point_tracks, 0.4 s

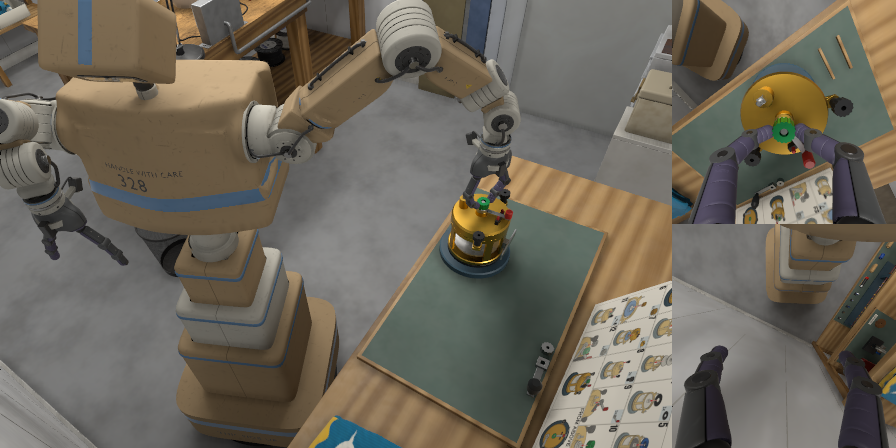R -486 64 965, 8 67 74, 98 6 -17, 126, tips 0 -74 146, 0 74 147. L 330 -52 1105, 8 67 74, 90 -36 23, 21, tips 0 19 146, 0 -18 146. Base. Camera 999, -8 -67 -74
0: (55.8, 213.8, 0.877)
1: (53.2, 253.1, 0.977)
2: (120.6, 258.6, 0.953)
3: (0.000, -0.074, 0.146)
4: (0.000, 0.074, 0.147)
10: (490.8, 158.6, 1.017)
11: (490.3, 196.5, 1.110)
12: (475.0, 202.9, 1.100)
13: (0.000, 0.019, 0.146)
14: (0.000, -0.018, 0.146)
base: (0.000, 0.000, 0.000)

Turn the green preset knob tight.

0: (55.9, 214.1, 0.876)
1: (53.2, 253.2, 0.977)
2: (120.6, 258.9, 0.953)
10: (491.5, 158.2, 1.016)
11: (493.8, 199.3, 1.102)
12: (472.9, 199.7, 1.107)
13: (0.000, 0.023, 0.146)
14: (0.000, -0.021, 0.146)
